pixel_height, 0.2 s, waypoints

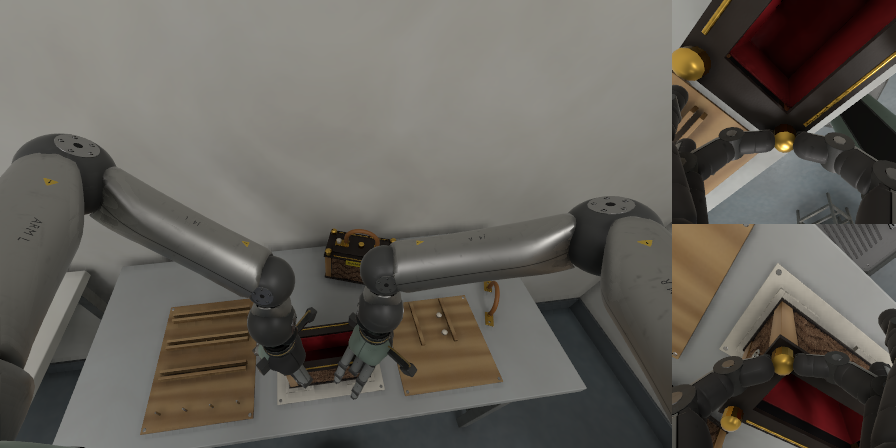R 73 704 232, 0 100 0, -66 0 -75, 12, tips 0 -16 128, 23 78 145, 0 14 130, -23 78 145. L -101 704 209, 0 100 -1, 75 -1 -66, 11, tips 0 16 128, 23 -78 145, 0 -13 130, -23 -80 144. Base. Camera 828, 0 75 66, 100 0 0

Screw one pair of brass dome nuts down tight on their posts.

R368356124500499500488t500502499i500501500m500496498r500500500 L288367123500499500489t500498499i500501500m500504498r500501500
